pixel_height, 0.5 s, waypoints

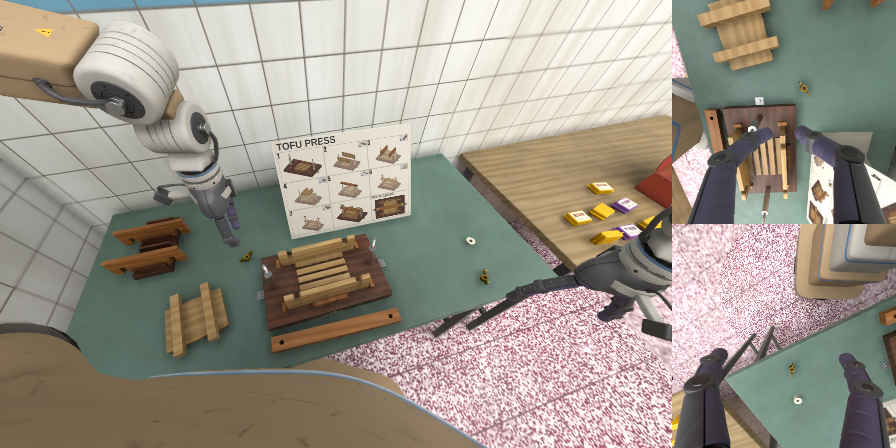R 397 416 144, 0 100 0, -97 0 25, 126, tips 0 -74 146, 0 74 147. L -215 402 296, 0 100 0, -27 0 96, 25, tips 0 21 146, 0 -21 147. Base. Head 14 52. Camera 596, 0 79 62, 100 0 0

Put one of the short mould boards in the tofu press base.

R558304179500500500500 L165207193500500500501t500500500i500500500
